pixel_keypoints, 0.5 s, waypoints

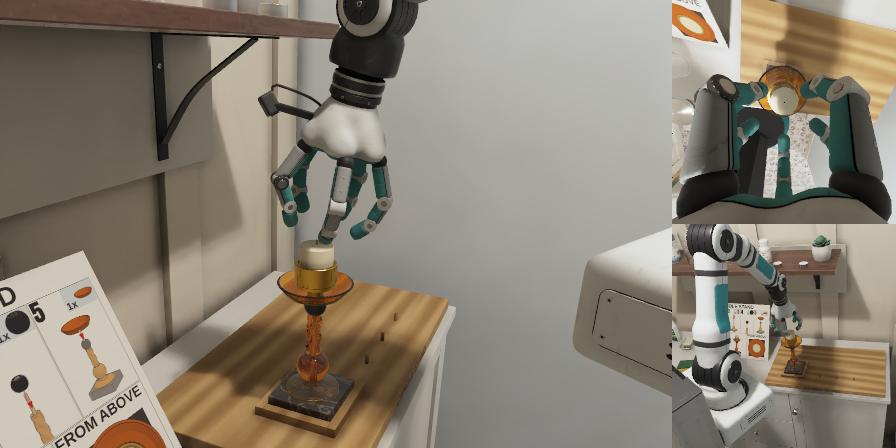R -14 -8 702, -23 89 40, 90 4 44, 69, tips 0 -43 147, 41 -13 147, 25 35 147, -25 34 147, -40 -13 146. Camera 502, 4 -95 -30

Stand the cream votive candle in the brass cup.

R556334446479459455546476467t500500500i500500500m501501500r500500500l500500500
